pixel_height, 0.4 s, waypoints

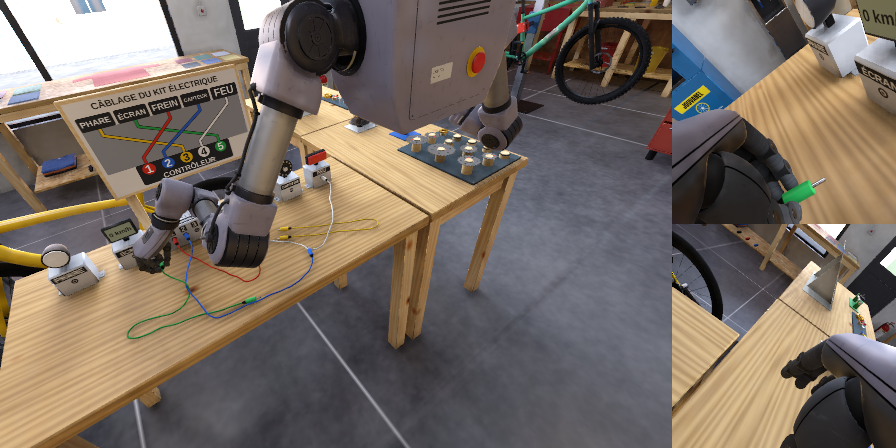R 181 458 1160, -2 100 -2, -58 0 82, 96, tips 15 -12 123, 26 106 124, 5 106 125, -16 106 122, -40 102 103. L -526 594 592, -1 100 2, 82 -1 58, 7, tips 15 -38 123, 22 -60 125, 5 -59 124, -12 -43 56, -28 -40 51. Base. Camera 672, -5 63 77, 100 7 0

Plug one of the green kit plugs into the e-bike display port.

R391120214500500500500t500500500i500500500m500500500r500500500l500500500 L161263078500500500493t501493498i499505498m500503499r500500500l500500500 B513562501
